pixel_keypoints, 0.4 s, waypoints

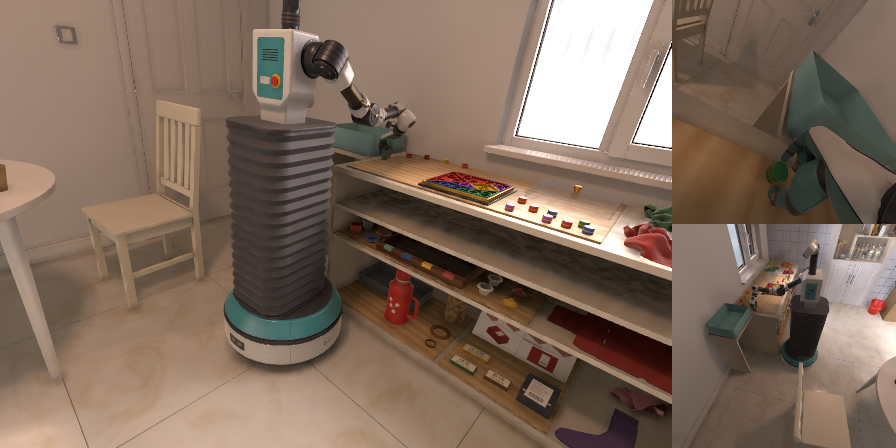R 257 -366 1838, -9 91 41, -56 -38 73, 24, tips 15 20 124, 15 74 125, 6 43 74, -10 40 66, -21 39 60. Base. Camera 1215, 7 -91 -40

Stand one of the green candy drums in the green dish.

R551361500549396503546394497t500507500i500494500m500500500r500500499l500500499 B500500500
